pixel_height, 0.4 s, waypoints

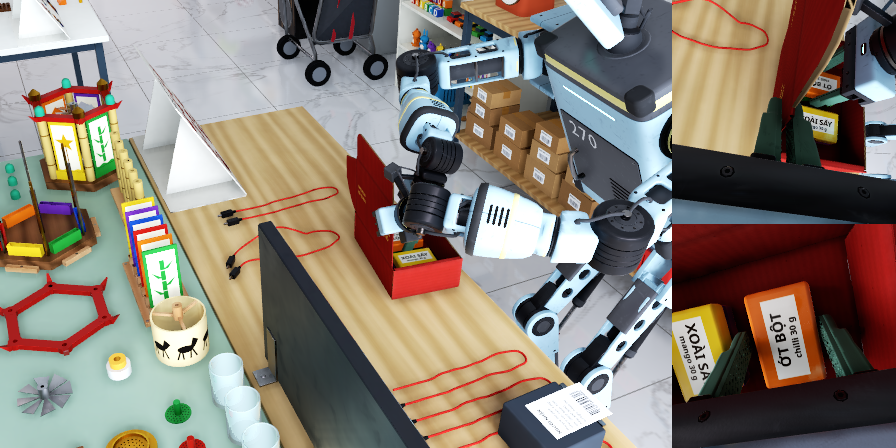R 157 946 1344, -33 94 -9, -28 0 96, 64. L 118 815 1204, -21 65 73, 95 -4 30, 6. Base. Camera 987, 1 56 83, 100 -1 0

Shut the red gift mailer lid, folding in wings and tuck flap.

R404228063500500500500 L390223173501499500499 B500500500
